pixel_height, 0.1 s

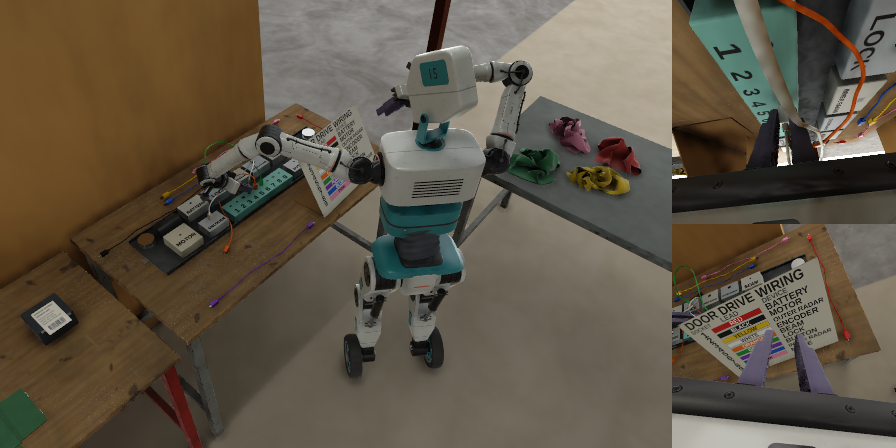R 236 1133 1702, -55 78 32, 80 37 47, 31. L -289 1422 1560, 45 71 55, -77 0 63, 14. Base. Camera 1496, 3 72 70, 100 -5 0

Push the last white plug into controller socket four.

R383111363 L246188068500500500486 B500500500
